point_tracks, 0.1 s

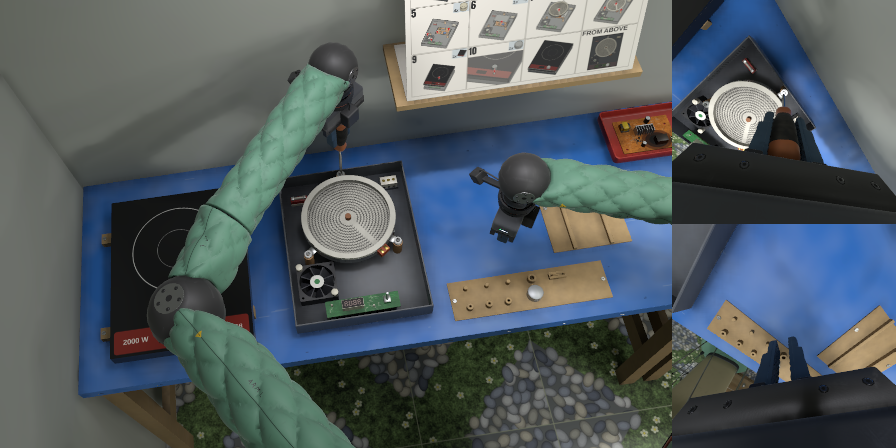R 337 17 1437, 5 46 88, 45 -80 40, 14. L 5 -180 1460, 5 46 89, 66 -68 32, 29. Base. Camera 1415, -5 -46 -89
0: (514.4, 201.9, 1.331)
1: (501.1, 238.2, 1.431)
2: (507.2, 224.5, 1.444)
10: (334.6, 97.4, 1.354)
11: (345.2, 126.3, 1.468)
12: (329.3, 141.7, 1.452)
base: (0.000, 0.000, 0.000)

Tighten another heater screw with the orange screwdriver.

0: (514.5, 201.8, 1.331)
1: (501.1, 238.2, 1.430)
2: (507.2, 224.4, 1.444)
10: (334.5, 99.4, 1.360)
11: (340.1, 132.3, 1.470)
12: (334.3, 139.1, 1.463)
